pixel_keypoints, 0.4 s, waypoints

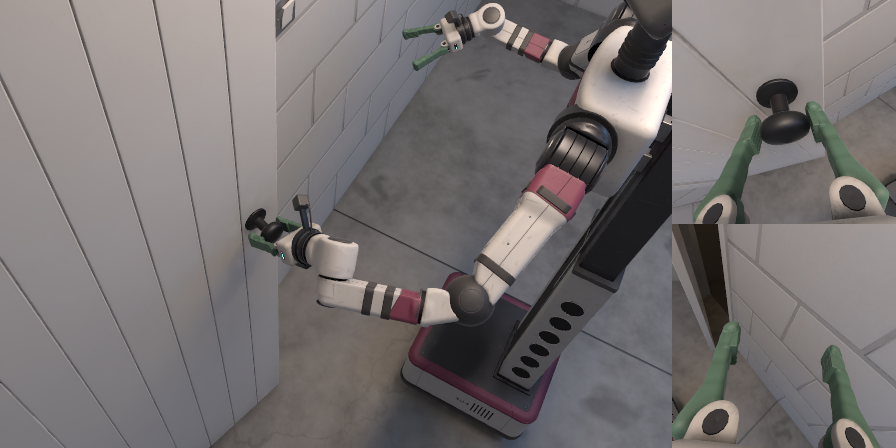R 199 -454 1652, -93 31 19, -17 -84 51, 100. L -132 17 1261, -64 -19 74, 73 -46 51, 53. Camera 2067, 7 -57 -82

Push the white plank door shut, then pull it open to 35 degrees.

R618213500 L469532501444502498421522503
